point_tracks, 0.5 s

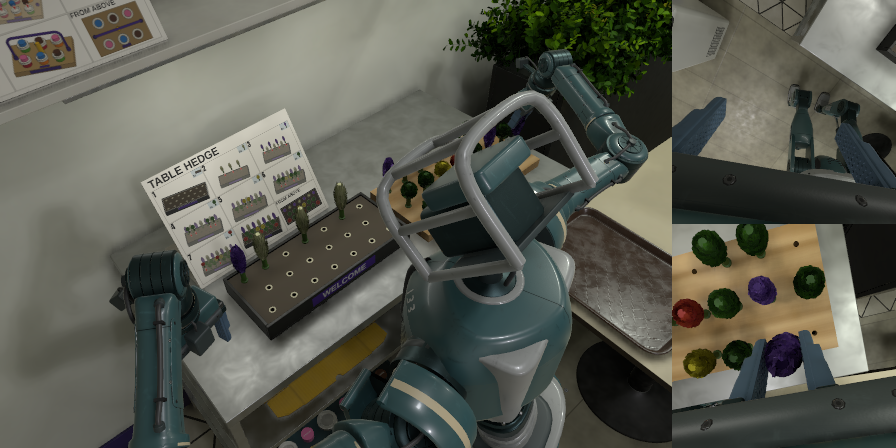R 494 -282 1456, -13 48 87, 78 -49 39, 30. L -210 211 815, 6 70 71, 53 -62 57, 110. Base. Camera 1897, -6 -70 -71
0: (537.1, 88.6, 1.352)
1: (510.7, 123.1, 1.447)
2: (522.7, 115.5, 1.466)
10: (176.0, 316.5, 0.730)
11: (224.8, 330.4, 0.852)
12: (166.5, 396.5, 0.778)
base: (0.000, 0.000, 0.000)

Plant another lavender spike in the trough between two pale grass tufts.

0: (503.5, 86.6, 1.289)
1: (482.0, 120.5, 1.389)
2: (487.1, 117.3, 1.397)
10: (176.0, 316.7, 0.730)
11: (224.9, 330.5, 0.853)
12: (166.6, 396.6, 0.778)
